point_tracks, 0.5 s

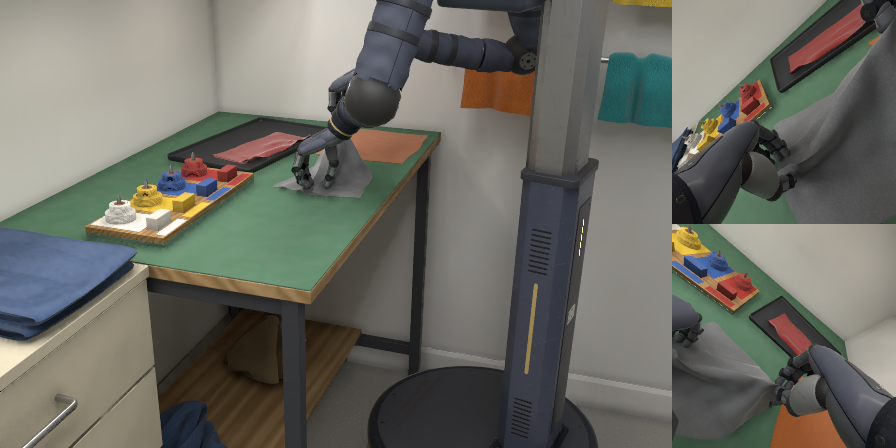R 21 -243 1862, 0 93 38, -94 -13 32, 0, tips 16 43 122, 21 56 124, 4 54 124, -12 52 122, -28 54 109. L -40 -93 1739, 0 93 38, 94 14 -32, 23, tips 15 -28 124, 21 -66 125, 4 -66 125, -12 -65 122, -28 -67 109. Base. Camera 596, 0 -93 -38
0: (344.2, 69.7, 1.817)
1: (347.9, 120.7, 1.859)
2: (339.9, 120.0, 1.865)
3: (0.016, 0.043, 0.122)
4: (0.021, 0.056, 0.124)
5: (0.004, 0.054, 0.124)
6: (-0.012, 0.052, 0.122)
7: (-0.028, 0.054, 0.109)
10: (316.7, 128.3, 1.694)
11: (326.1, 182.1, 1.732)
12: (308.0, 179.8, 1.746)
13: (0.015, -0.028, 0.124)
14: (0.021, -0.066, 0.125)
15: (0.004, -0.066, 0.125)
16: (-0.012, -0.065, 0.122)
17: (-0.028, -0.067, 0.109)
base: (0.000, 0.000, 0.000)

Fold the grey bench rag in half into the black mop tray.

0: (343.8, 67.4, 1.812)
1: (347.5, 118.6, 1.854)
2: (339.6, 117.8, 1.861)
3: (0.016, 0.050, 0.119)
4: (0.021, 0.052, 0.123)
5: (0.004, 0.053, 0.123)
6: (-0.012, 0.053, 0.122)
7: (-0.028, 0.055, 0.109)
10: (317.2, 126.2, 1.698)
11: (330.2, 180.4, 1.733)
12: (304.7, 177.2, 1.753)
13: (0.015, -0.019, 0.124)
14: (0.021, -0.075, 0.125)
15: (0.004, -0.075, 0.125)
16: (-0.013, -0.076, 0.122)
17: (-0.028, -0.078, 0.109)
